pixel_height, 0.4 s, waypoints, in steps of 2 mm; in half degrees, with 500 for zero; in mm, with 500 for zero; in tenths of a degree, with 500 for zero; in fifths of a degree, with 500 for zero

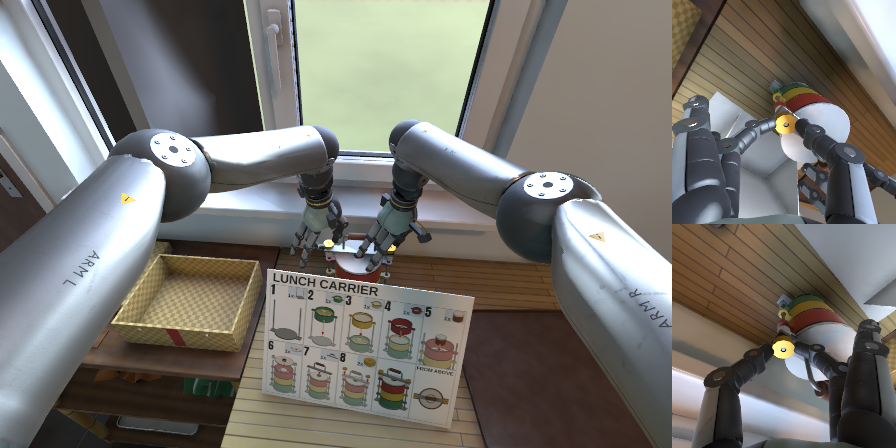R 136 573 568, -6 99 9, -81 0 -58, 21, tips 0 -20 144, 23 88 141, 0 18 146, -23 85 143. L -21 570 580, 10 99 11, 85 -14 51, 20, tips 0 22 145, 23 -88 141, 0 -16 146, -23 -84 142. Base. Head 4 41. Camera 1564, 0 66 75, 100 0 0

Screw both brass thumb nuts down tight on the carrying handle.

R389245496499504500485t500511497i500501499m500482493r500503498 L327242496500504500485t500487496i500503501m500517493r500506503 B500500500
